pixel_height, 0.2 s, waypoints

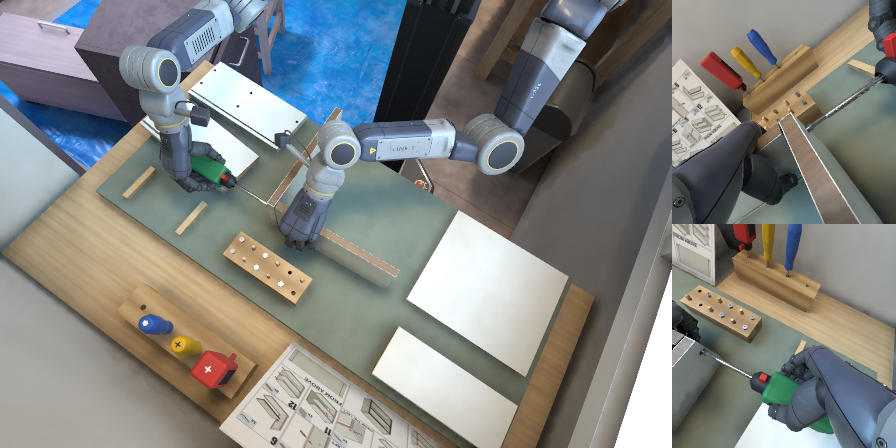R -203 724 380, 46 87 17, -45 39 -80, 36, tips 15 19 125, 22 70 126, 3 71 126, -13 71 122, -28 69 109. L -28 775 271, 0 100 -2, 53 1 85, 9, tips 16 -27 124, 21 -52 125, 7 -52 126, -12 -52 122, -28 -51 109. Base. Camera 840, 7 93 35, 100 -7 0

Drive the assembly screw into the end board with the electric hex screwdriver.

R215173115503500497485t510553474i499472491m501485496r500495499l501499500 L295232054500499501491t505454476i498524487m498515492r501506497l501502499 B500500500
